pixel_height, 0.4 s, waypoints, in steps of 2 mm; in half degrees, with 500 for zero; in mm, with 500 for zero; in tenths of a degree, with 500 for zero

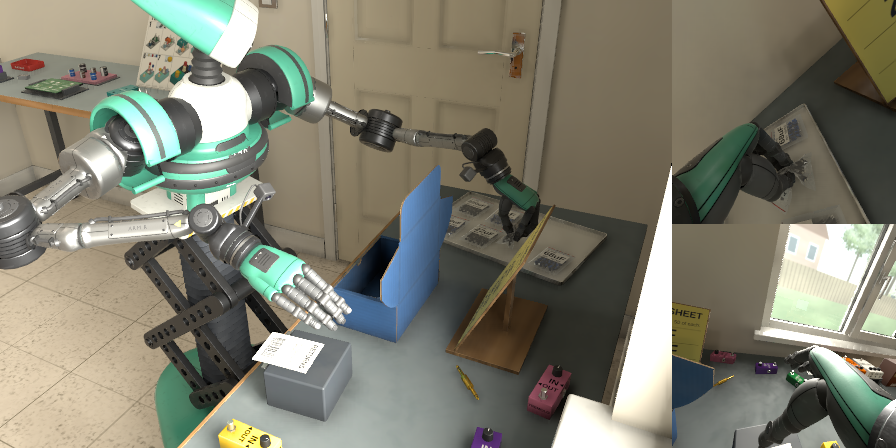R -47 610 813, 57 82 -1, 54 -38 -75, 96, tips 15 -12 123, 21 106 124, 4 106 125, -13 107 122, -28 104 102. L 377 753 1242, 3 100 -2, -82 4 56, 1, tips 14 -32 124, 20 -48 125, 4 -48 125, -13 -47 122, -28 -49 109. Base. Camera 1598, -2 49 87, 100 4 0

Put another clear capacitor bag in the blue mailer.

R321304494t500500500i500500500m500500500r500500500l500500500 L520206458500500500499t502485496i500509497m501505499r500499500l500500500 B500500500
